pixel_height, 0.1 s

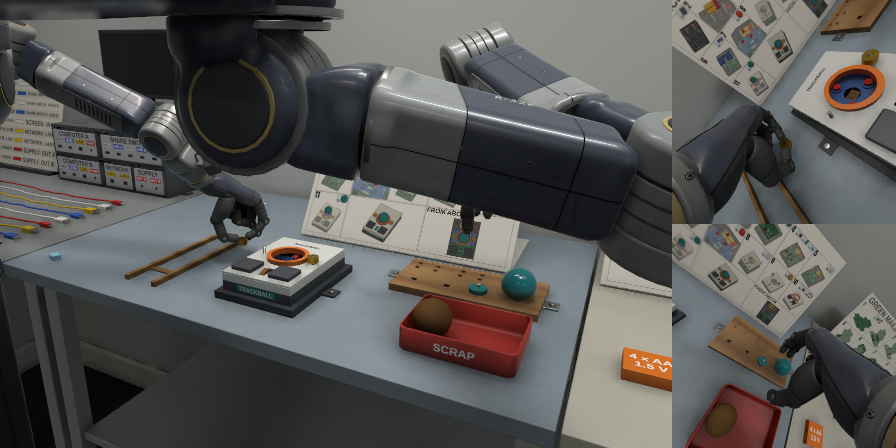R 194 229 723, 0 100 0, 47 0 88, 63, tips 15 8 124, 24 85 125, 7 86 126, -10 40 66, -21 40 59. L -167 345 922, 0 100 0, -80 0 -60, 6, tips 18 -32 106, 18 -60 108, 7 -45 62, -10 -43 56, -22 -41 51. Base. Camera 382, 0 32 95, 100 0 0

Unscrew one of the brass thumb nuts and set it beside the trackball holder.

R475214153t500500500i500500500m500501500r500500500l500500499 L242255011500500500494t501498499i500503499m500500500r500500500l500500500 B500500500
